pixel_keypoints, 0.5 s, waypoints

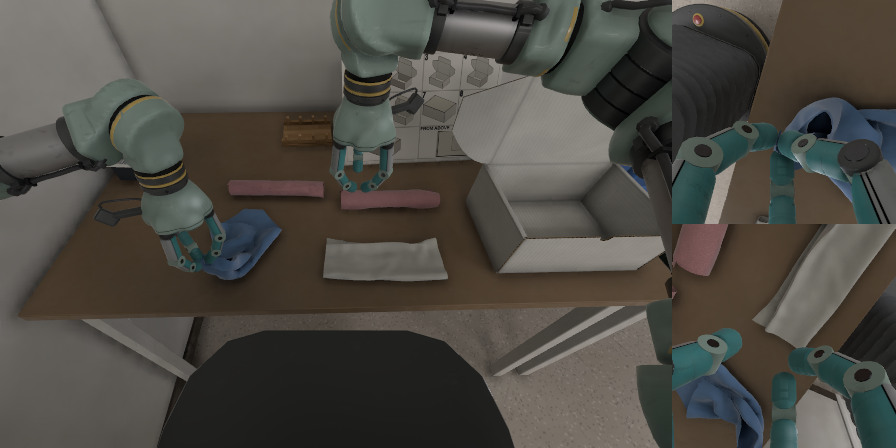R 39 -72 497, 0 64 77, 0 77 -64, 28, tips 0 -41 147, 10 6 147, -11 6 147. L -236 58 507, 0 76 65, -77 -42 49, 5, tips 0 4 144, 11 -7 147, -11 -8 148. Base. Head 0 50. Camera 534, 0 -64 -77

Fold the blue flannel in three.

R522340506517424501520449508t500500500i500500500m499501500 L339468499360547498366555503t500497498i499501499m501503499 B500500500
